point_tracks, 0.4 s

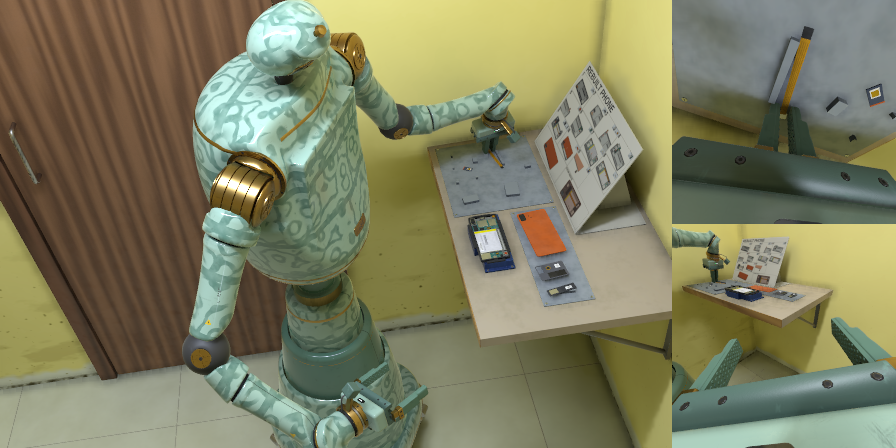R 137 324 1658, 76 -47 45, 60 26 -76, 110. L 438 -218 2289, 5 54 84, -94 31 -14, 12. Base. Camera 2285, -14 -72 -68
0: (357.8, 412.4, 1.604)
1: (380.9, 367.0, 1.708)
2: (422.7, 392.3, 1.609)
10: (492.7, 119.5, 2.188)
11: (482.9, 148.4, 2.287)
12: (493.0, 145.2, 2.291)
base: (0.000, 0.000, 0.000)

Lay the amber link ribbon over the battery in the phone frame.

0: (357.9, 412.3, 1.604)
1: (381.0, 366.9, 1.707)
2: (422.8, 392.2, 1.609)
10: (492.7, 119.9, 2.190)
11: (483.7, 148.5, 2.288)
12: (492.5, 145.7, 2.292)
